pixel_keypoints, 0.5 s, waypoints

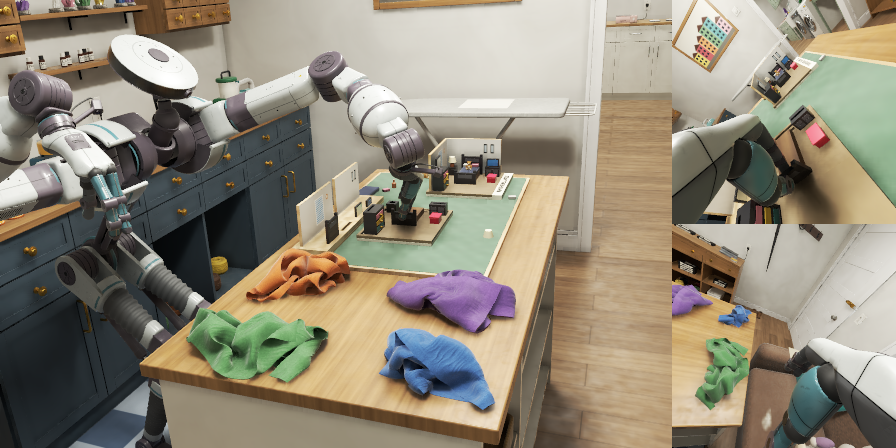R -427 -10 1207, 8 94 34, 68 20 -71, 119, tips 21 -14 152, 30 130 154, 6 130 155. L 190 -34 1827, -16 87 46, -32 40 -86, 0, tips 22 -44 153, 25 -71 155, 8 -56 79. Base. Camera 670, -7 -94 -34

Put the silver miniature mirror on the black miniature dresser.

R255396500t500500500m500500500 L576422500565484495568475505t499517500i497482499m500502510 B500500500
